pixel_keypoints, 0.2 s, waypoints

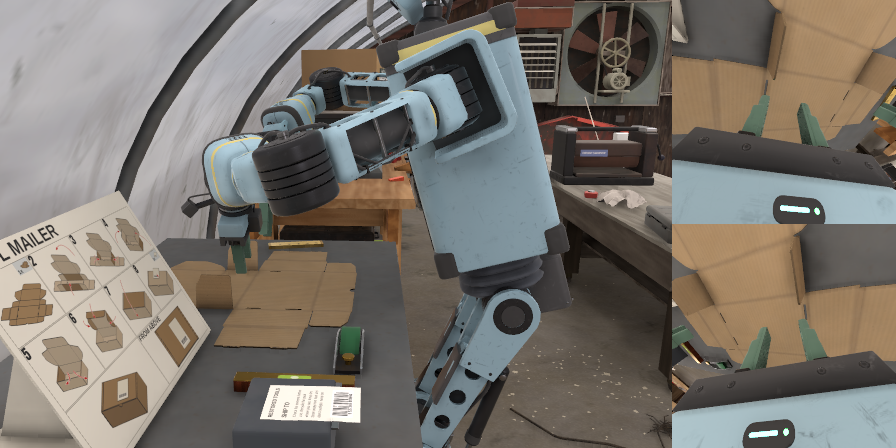R -168 16 1374, -2 99 -11, 6 12 99, 41. L -185 71 1146, 3 83 56, 6 -56 83, 40. Base. Camera 446, 0 -97 -24

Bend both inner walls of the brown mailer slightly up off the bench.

R444437536441506538445509536 L407494455417558457411588455 B499500500
